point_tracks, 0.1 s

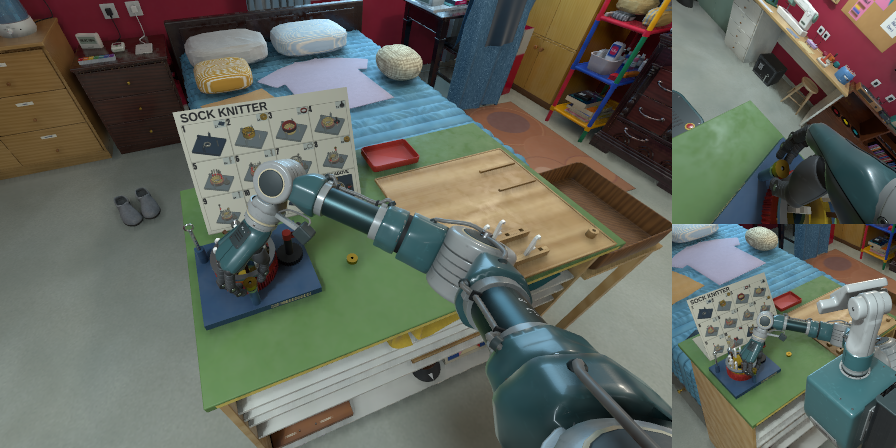R -166 114 644, 1 68 74, -81 43 -39, 27, tips 16 25 124, 24 67 125, 6 67 125, -10 41 56, -22 40 52. Base. Head -20 47. Camera 648, 0 -68 -73
0: (235.3, 242.5, 0.556)
1: (260.1, 275.7, 0.654)
2: (238.2, 287.7, 0.635)
3: (0.016, 0.025, 0.124)
4: (0.024, 0.067, 0.125)
5: (0.006, 0.067, 0.125)
6: (-0.010, 0.041, 0.056)
7: (-0.022, 0.040, 0.052)
base: (0.000, 0.000, 0.000)
head: (-0.349, 0.821)

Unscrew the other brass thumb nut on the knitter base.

0: (235.5, 242.0, 0.556)
1: (261.6, 279.9, 0.646)
2: (236.3, 282.6, 0.642)
4: (0.024, 0.068, 0.125)
5: (0.006, 0.068, 0.125)
6: (-0.010, 0.040, 0.060)
7: (-0.021, 0.039, 0.055)
